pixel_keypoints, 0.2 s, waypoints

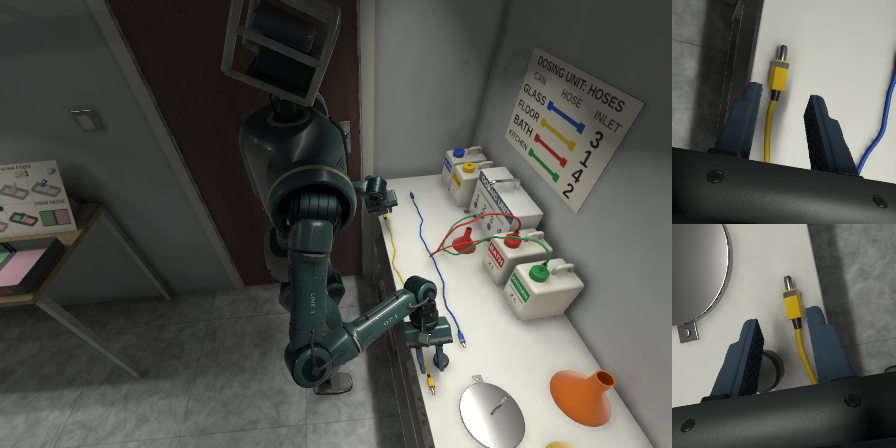R 241 359 783, 20 96 21, -98 18 10, 34. L 190 -50 1214, 27 32 91, 95 -26 -19, 34. Base. Camera 875, -7 -72 -69

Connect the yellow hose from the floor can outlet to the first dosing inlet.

R589652503603714506584717503 L545462506553479508543482505
